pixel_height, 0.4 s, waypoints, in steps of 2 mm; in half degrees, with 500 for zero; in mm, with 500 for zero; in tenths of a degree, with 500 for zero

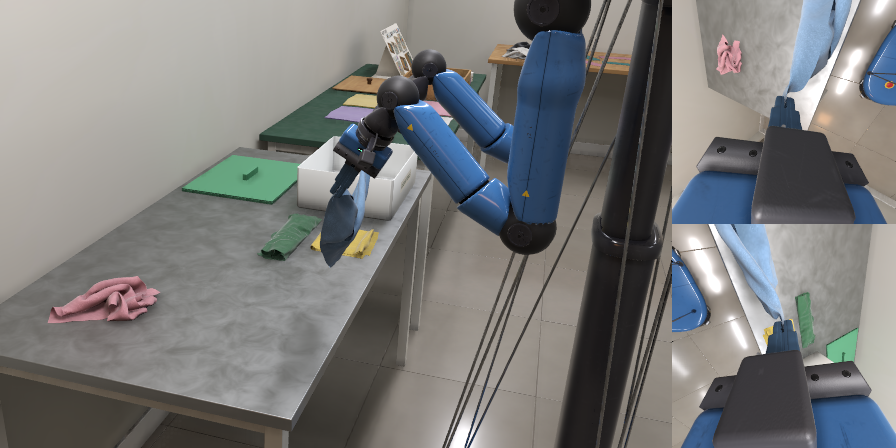R 103 475 1588, -49 87 3, -83 -48 28, 2. L 25 476 1330, -43 87 24, 85 48 -23, 2. Base. Camera 1612, 2 38 92, 100 -4 0

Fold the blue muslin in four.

R387163556499499496503 L355203556499500497498 B500500500
